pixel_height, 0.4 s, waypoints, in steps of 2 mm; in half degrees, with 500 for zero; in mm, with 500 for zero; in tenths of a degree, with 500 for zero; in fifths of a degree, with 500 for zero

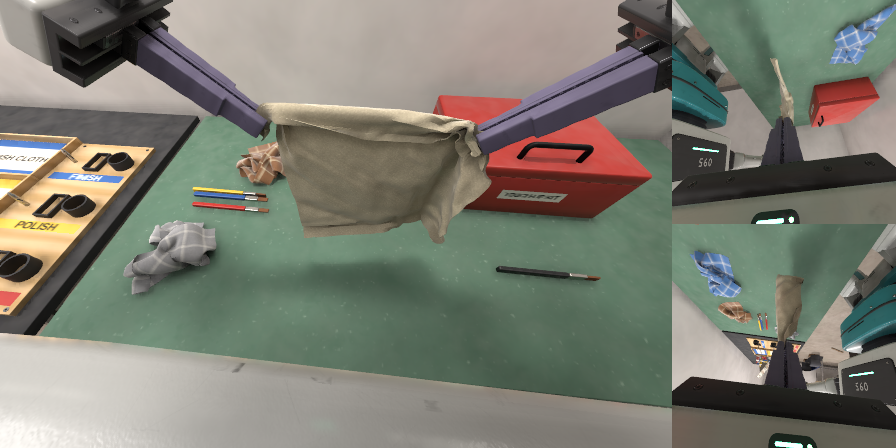R 165 150 223, -76 64 9, -12 0 -99, 2. L -93 150 254, 76 64 -9, 12 0 99, 2. Base. Head 6 54. Camera 1268, 0 81 58, 100 0 0

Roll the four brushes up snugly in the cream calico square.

R497136559500500500498 L248119559500500500498 B500500500
